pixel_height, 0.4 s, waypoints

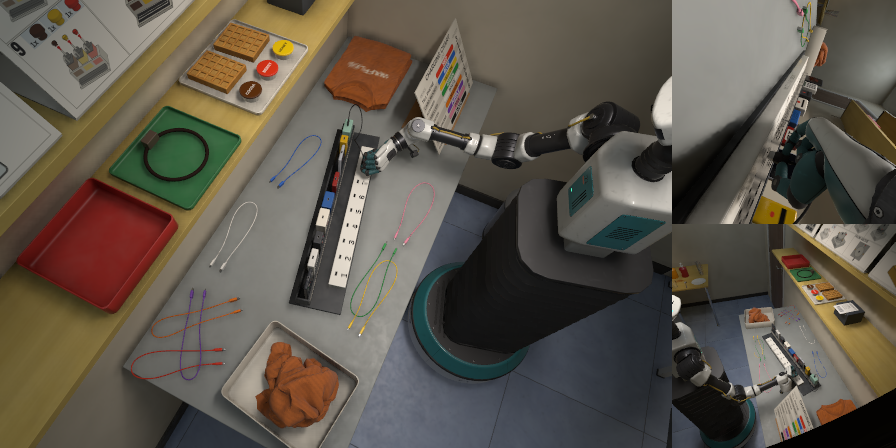R 112 1280 893, -89 42 17, -19 0 -98, 5, tips 19 33 106, 19 59 108, 6 45 63, -10 43 56, -22 42 51. Base. Camera 1352, 2 89 45, 100 -2 0

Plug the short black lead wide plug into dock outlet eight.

R359163070499500501495t500508495i501490495m500500500r500500500l501500500 B500500500
